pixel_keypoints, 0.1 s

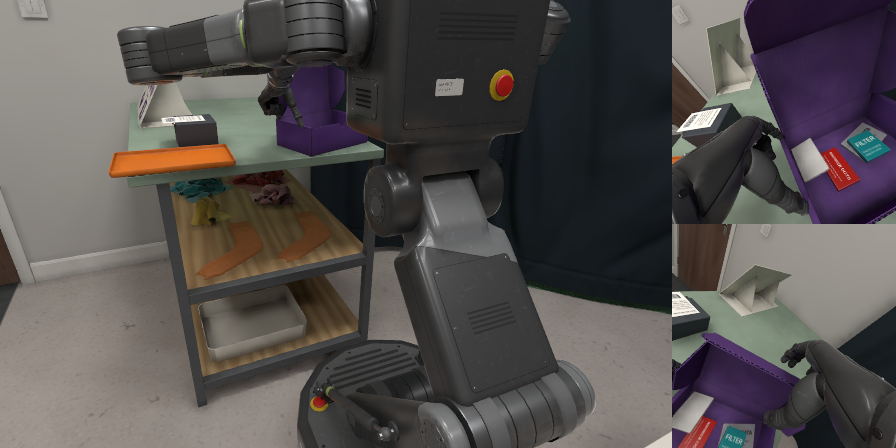R -51 -498 1179, -20 84 50, -65 -50 58, 76, tips 15 1 124, 24 93 125, 6 93 125, -10 40 66, -21 39 60. L -137 -299 1131, 24 71 66, 67 37 -65, 68, tips 15 13 123, 16 -96 126, 6 -44 75, -10 -40 66, -21 -39 59. Base. Camera 1148, 2 -90 -44

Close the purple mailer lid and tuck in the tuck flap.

R491182500491255506473242499t500500500i500500500m500500500r500501501l500500500 L436281502459345501443337498t500500501i500502500m500500500r500500500l500500499 B500500500
